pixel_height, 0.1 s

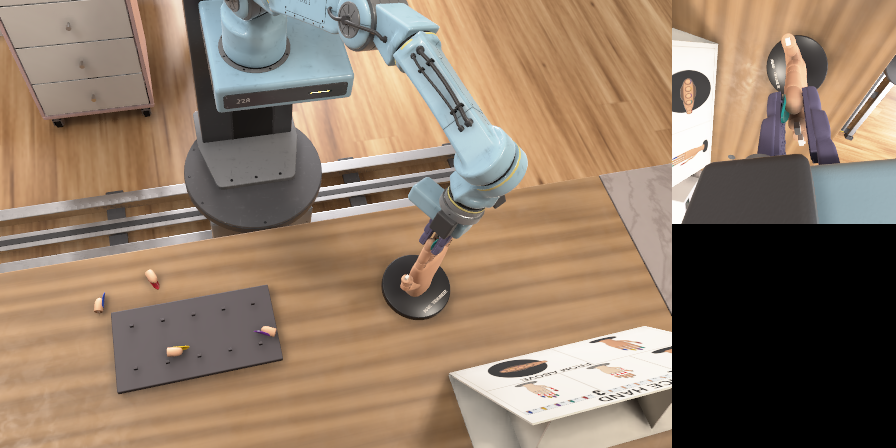R 252 896 481, -20 96 -20, -71 0 71, 15. Base. Camera 1129, 9 87 49, 100 -10 0

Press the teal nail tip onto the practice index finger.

R435244234500500500485 B500500500
